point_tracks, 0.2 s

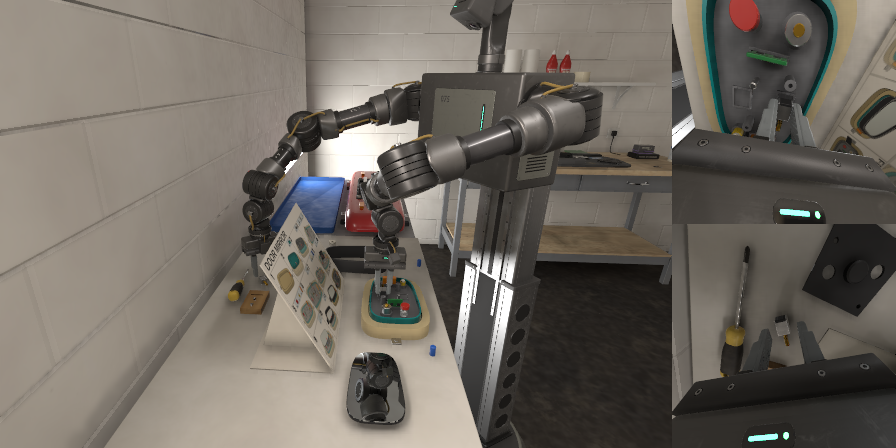R -234 150 1262, 0 94 35, 86 -18 48, 37. L 133 182 1108, -1 94 35, -100 -3 7, 19. Base. Camera 625, 0 -94 -35
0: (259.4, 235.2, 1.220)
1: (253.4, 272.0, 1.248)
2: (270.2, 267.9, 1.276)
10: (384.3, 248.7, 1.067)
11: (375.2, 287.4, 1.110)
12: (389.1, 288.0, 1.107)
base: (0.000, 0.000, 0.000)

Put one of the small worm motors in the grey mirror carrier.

0: (259.4, 235.2, 1.220)
1: (253.4, 272.0, 1.248)
2: (270.2, 267.9, 1.275)
10: (384.2, 249.2, 1.066)
11: (378.6, 288.1, 1.109)
12: (385.7, 288.4, 1.107)
